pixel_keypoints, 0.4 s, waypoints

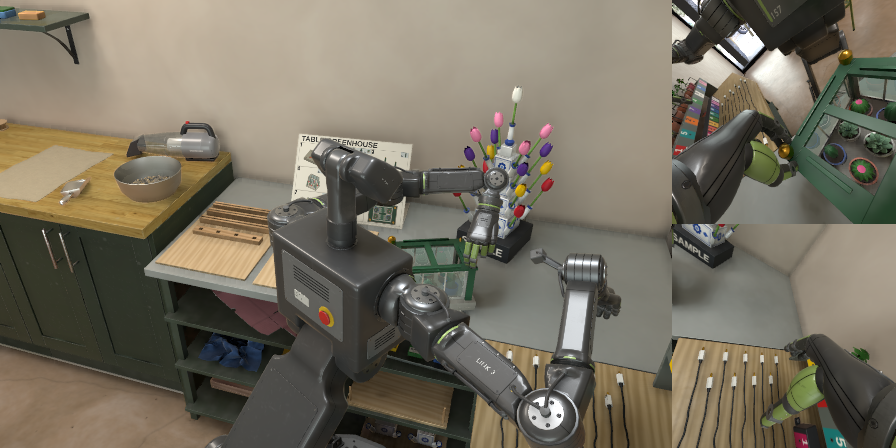R 524 209 1189, 1 85 53, 74 -36 57, 96, tips 15 -12 123, 21 106 124, 4 106 125, -13 107 122, -28 104 102. L 378 96 1536, 2 85 53, 41 -49 77, 28, tips 17 -25 124, 24 -67 124, 6 -70 125, -10 -41 60, -22 -40 55. Base. Camera 1065, -1 -85 -53

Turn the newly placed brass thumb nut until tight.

R755576500t500500500 L640495500629542502641558498t499500500i500498501m500501500r500501505l500500503 B500500500
